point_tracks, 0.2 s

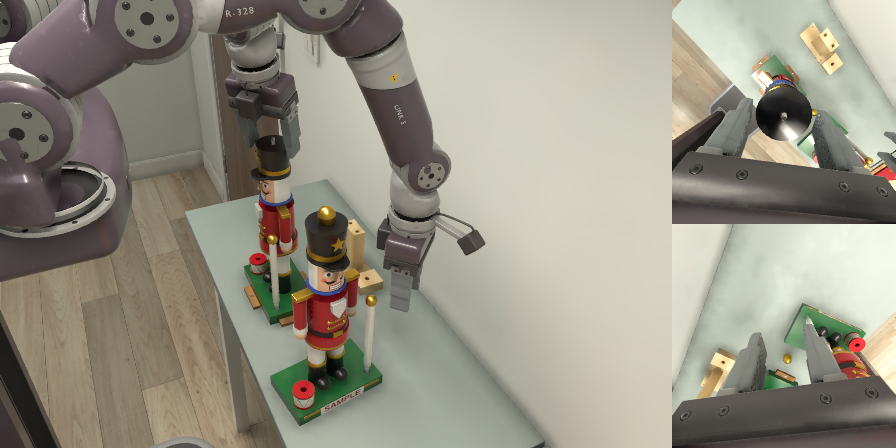R 105 102 887, -1 81 59, -39 54 -75, 42. L -103 -132 944, 8 67 74, 90 27 -34, 67. Base. Camera 780, 1 -81 -59
0: (411.4, 226.2, 0.817)
1: (410.2, 277.8, 0.910)
2: (397.9, 303.5, 0.864)
10: (257.9, 77.4, 0.856)
11: (294.6, 147.2, 0.929)
12: (248.1, 135.2, 0.959)
base: (0.000, 0.000, 0.000)

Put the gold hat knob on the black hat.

0: (383.6, 221.4, 0.861)
1: (384.4, 270.9, 0.955)
2: (373.0, 295.4, 0.907)
10: (254.5, 54.7, 0.857)
11: (290.5, 127.8, 0.927)
12: (244.1, 116.6, 0.957)
